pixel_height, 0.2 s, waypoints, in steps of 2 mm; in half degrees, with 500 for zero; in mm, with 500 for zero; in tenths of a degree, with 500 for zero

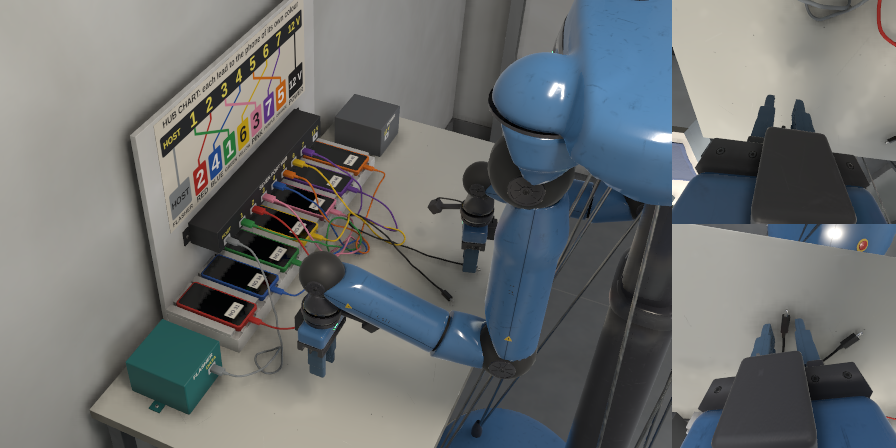R 301 1304 1359, 0 100 0, -14 0 -99, 31. L -15 1214 1001, 0 100 0, 43 0 90, 27. Base. Camera 2106, 1 66 75, 100 -1 0

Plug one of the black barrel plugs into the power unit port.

R468263397500500500500 L322361446 B500500500
